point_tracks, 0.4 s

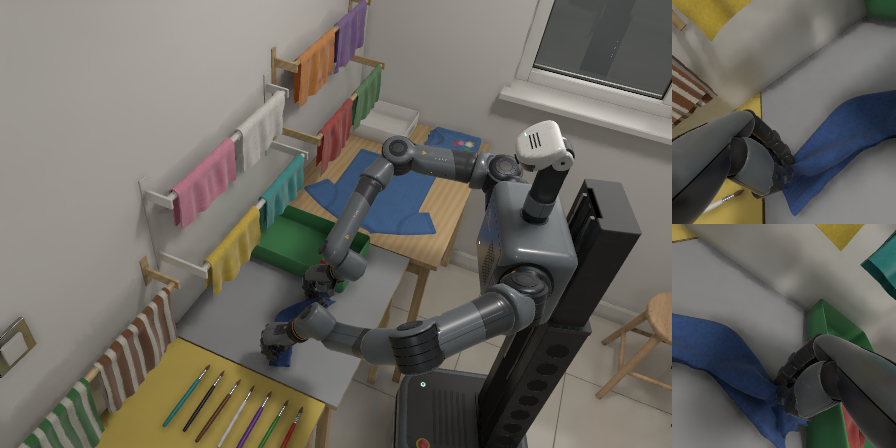R -64 214 1676, -6 73 68, -79 -45 41, 0, tips 17 44 121, 24 58 124, 6 56 124, -13 52 121. L -159 344 1530, -7 72 69, 97 21 -13, 0, tips 17 -41 122, 24 -55 125, 6 -53 124, -13 -48 121. Base. Camera 1346, 7 -73 -68
0: (315.2, 267.4, 1.594)
1: (316.4, 295.9, 1.672)
2: (311.3, 292.5, 1.680)
3: (0.017, 0.044, 0.121)
4: (0.024, 0.058, 0.124)
5: (0.006, 0.056, 0.124)
6: (-0.013, 0.052, 0.121)
10: (276.8, 322.0, 1.447)
11: (280.4, 349.0, 1.528)
12: (273.5, 347.3, 1.531)
13: (0.017, -0.041, 0.122)
14: (0.024, -0.055, 0.125)
15: (0.006, -0.053, 0.124)
16: (-0.013, -0.048, 0.121)
base: (0.000, 0.000, 0.000)

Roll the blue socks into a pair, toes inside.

0: (319.3, 272.4, 1.601)
1: (320.3, 300.6, 1.678)
2: (315.2, 297.1, 1.687)
3: (0.021, 0.068, 0.108)
4: (0.023, 0.039, 0.116)
5: (0.006, 0.048, 0.120)
6: (-0.013, 0.053, 0.121)
10: (281.3, 327.3, 1.453)
11: (285.0, 354.2, 1.534)
12: (278.1, 352.3, 1.537)
13: (0.021, -0.069, 0.108)
14: (0.022, -0.035, 0.116)
15: (0.006, -0.045, 0.119)
